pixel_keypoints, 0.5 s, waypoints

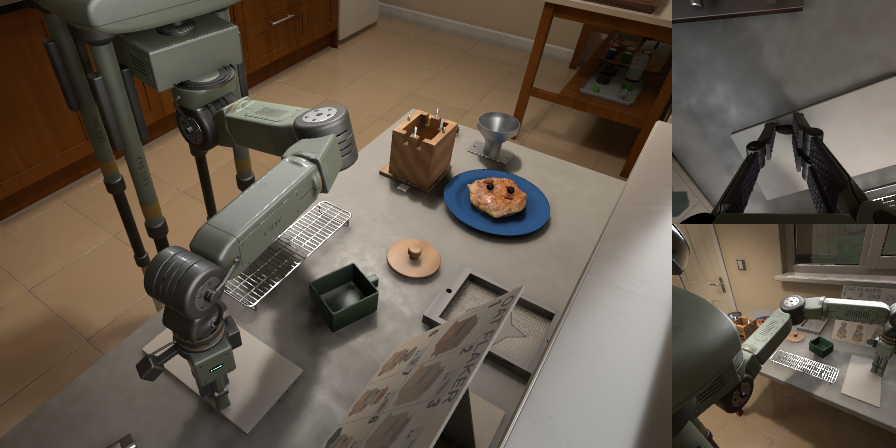R -177 249 739, -1 74 67, -54 -57 62, 21. Base. Camera 711, 1 -74 -67

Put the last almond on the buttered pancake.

R364650458383739464373711460
